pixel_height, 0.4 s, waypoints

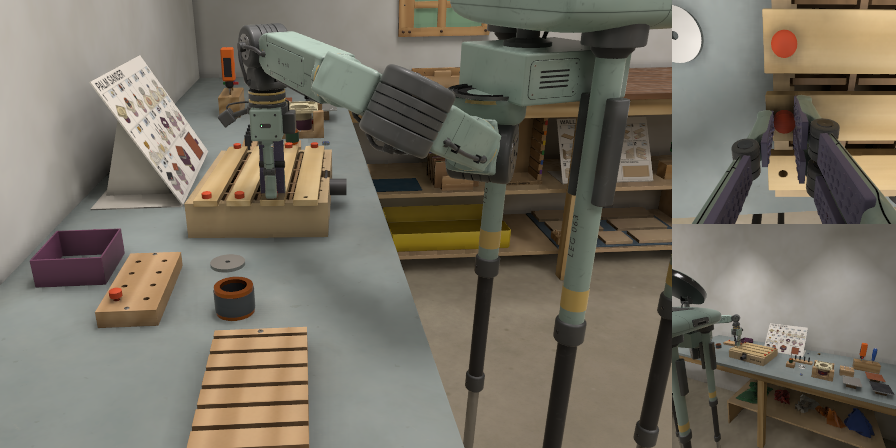R -121 355 1055, 0 100 1, 2 -1 100, 16. Base. Camera 455, -1 38 93, 100 1 0

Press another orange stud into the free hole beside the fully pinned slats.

R271193083500499499484 B500500500
